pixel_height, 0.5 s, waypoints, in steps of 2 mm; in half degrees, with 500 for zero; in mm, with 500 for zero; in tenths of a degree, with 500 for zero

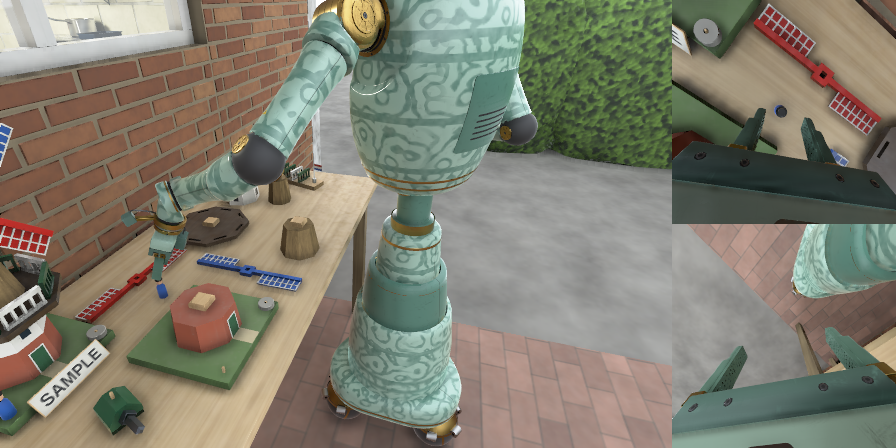R 368 515 1269, 0 100 -1, -74 0 -67, 110. L -438 572 752, -37 93 -3, -11 -1 99, 51. Base. Camera 1402, 0 51 86, 100 1 0

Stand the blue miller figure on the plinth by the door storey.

R439164444 L161288382500500500500 B500500500
